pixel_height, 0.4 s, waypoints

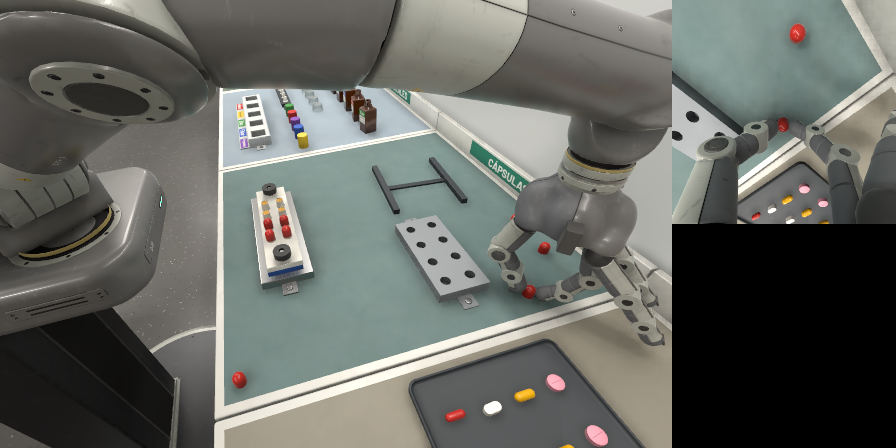R 255 382 295, 0 100 0, 86 0 -52, 12, tips 0 -19 176, 30 124 158, 0 16 178, -30 124 157. Base. Camera 407, -4 65 76, 100 6 0

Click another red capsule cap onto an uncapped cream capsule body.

R536278037500499500488t500509497i500490508m500485494r500489508 B500500500
